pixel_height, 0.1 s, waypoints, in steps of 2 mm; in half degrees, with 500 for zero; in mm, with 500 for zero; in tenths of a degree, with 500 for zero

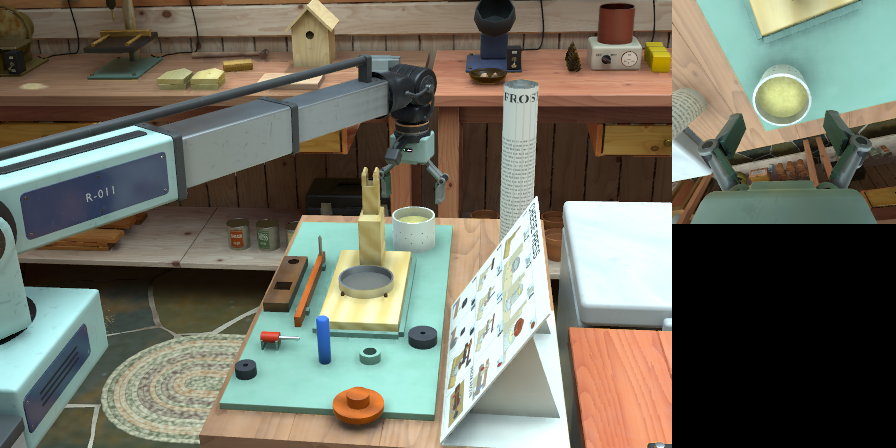R 117 681 1613, 0 100 0, -91 0 41, 96. Base. Camera 1487, -2 41 91, 100 5 0

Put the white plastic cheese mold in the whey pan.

R412205397500501500500
